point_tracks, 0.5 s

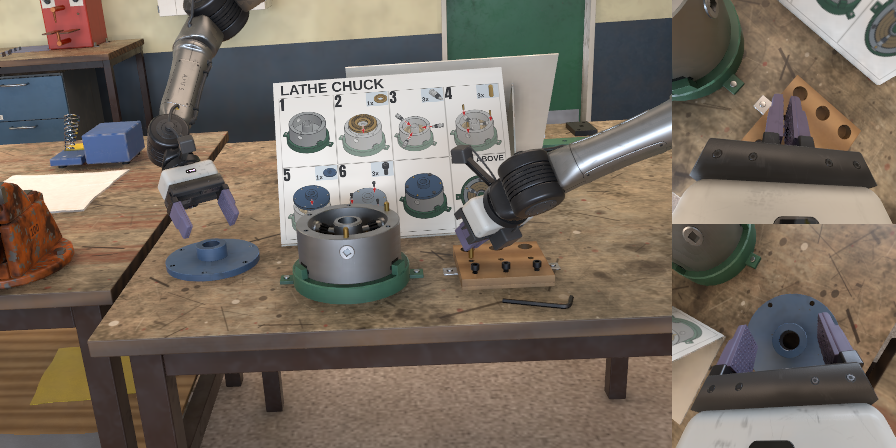R -214 -6 1288, 47 81 -35, -82 25 -52, 76. L 207 18 1184, -33 42 84, 86 -23 45, 7. Base. Camera 499, -7 -94 -34
0: (179.3, 163.9, 1.330)
1: (233.1, 212.5, 1.313)
2: (181.9, 226.7, 1.263)
10: (509.4, 200.1, 1.083)
11: (475.5, 232.7, 1.190)
12: (462.1, 236.8, 1.178)
base: (0.000, 0.000, 0.000)

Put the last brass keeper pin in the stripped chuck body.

0: (179.2, 163.7, 1.330)
1: (233.0, 212.4, 1.313)
2: (181.9, 226.6, 1.263)
10: (504.1, 155.0, 1.068)
11: (464.5, 194.7, 1.170)
12: (454.9, 197.9, 1.159)
